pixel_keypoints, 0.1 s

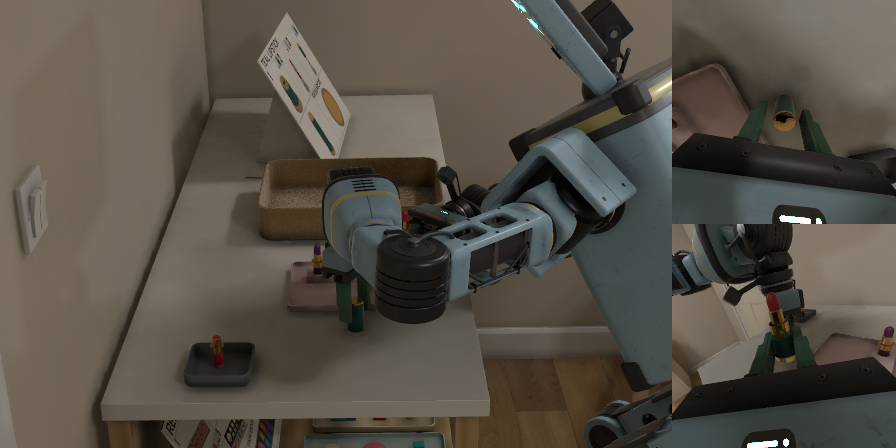R 109 34 1866, -73 30 -62, -69 -28 67, 25. L 31 137 1825, 3 91 41, -55 35 -76, 46. Base. Camera 917, -3 -91 -41

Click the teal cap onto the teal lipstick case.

R611497500569532504559526496 L516530501507642502528617502 B500500500
